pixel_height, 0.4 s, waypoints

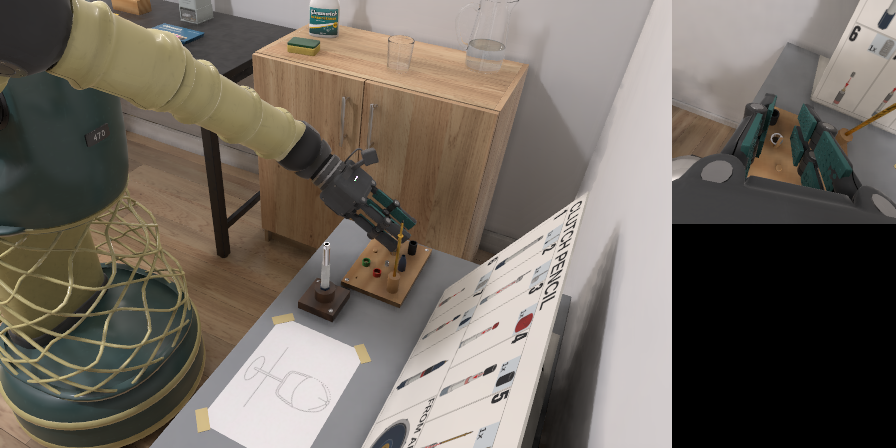R 134 580 726, 79 54 -30, -35 0 -94, 30. Base. Camera 642, 3 62 79, 100 -4 0

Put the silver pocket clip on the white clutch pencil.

R395238043500500500497 B500500500
